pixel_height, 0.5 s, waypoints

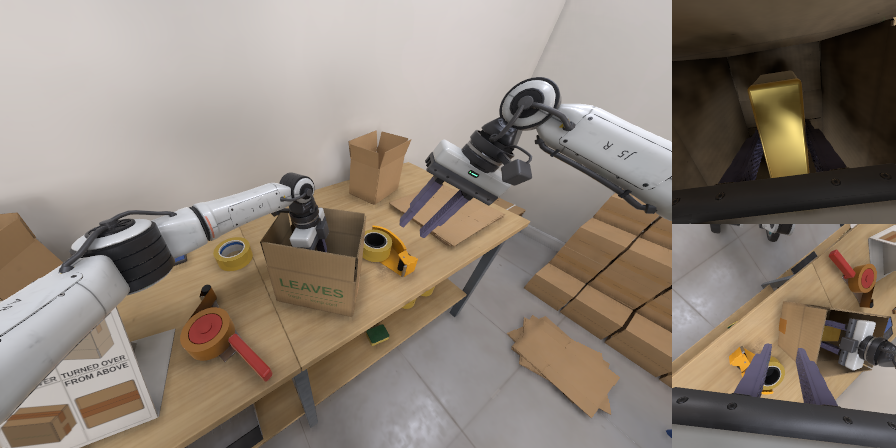R 169 308 376, -40 91 9, -89 -41 21, 40. L -42 508 429, 17 98 -4, 22 0 97, 57. Base. Camera 589, 0 63 78, 100 0 0

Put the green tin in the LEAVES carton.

R414224282 L321271064500500500521 B500500500
